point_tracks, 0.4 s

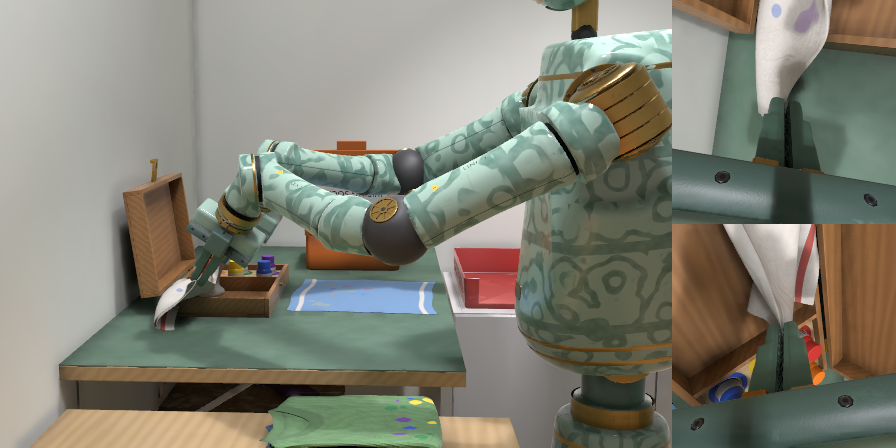R -206 55 1685, -51 77 38, -84 -54 -3, 2. L -219 84 1490, -49 73 47, 84 55 2, 3. Base. Camera 399, 0 -99 -15
0: (254.0, 201.6, 1.640)
1: (228.0, 256.2, 1.685)
2: (217.7, 249.6, 1.685)
10: (232.1, 220.5, 1.434)
11: (205.6, 278.5, 1.491)
12: (193.9, 271.0, 1.490)
base: (0.000, 0.000, 0.000)

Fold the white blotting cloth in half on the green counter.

0: (273.1, 223.0, 1.643)
1: (257.2, 281.4, 1.689)
2: (244.5, 276.0, 1.688)
10: (254.7, 245.9, 1.439)
11: (238.7, 307.5, 1.497)
12: (224.2, 301.0, 1.497)
